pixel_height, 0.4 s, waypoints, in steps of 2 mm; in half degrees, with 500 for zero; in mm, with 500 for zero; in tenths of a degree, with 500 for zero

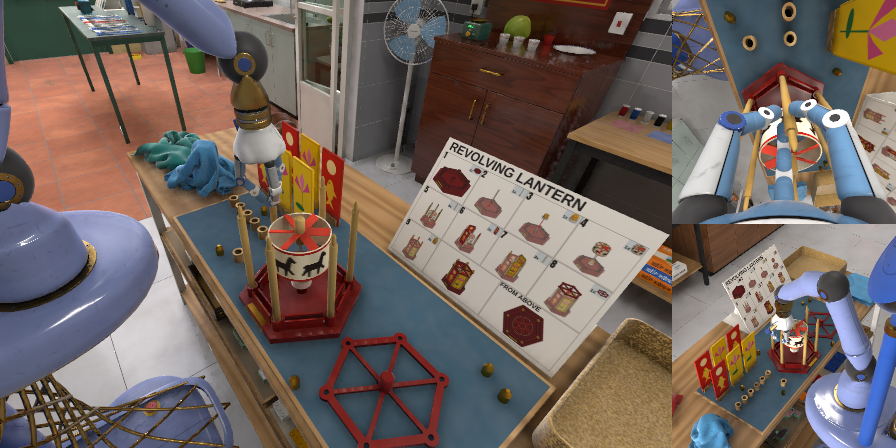R -119 390 579, 7 100 1, 100 -7 4, 13, tips 0 -11 146, 15 6 147, -14 8 146. Base. Camera 1396, 2 62 79, 100 -4 0

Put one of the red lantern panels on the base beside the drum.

R267190509500500500512t500491501i503503500m496502501 B500500500
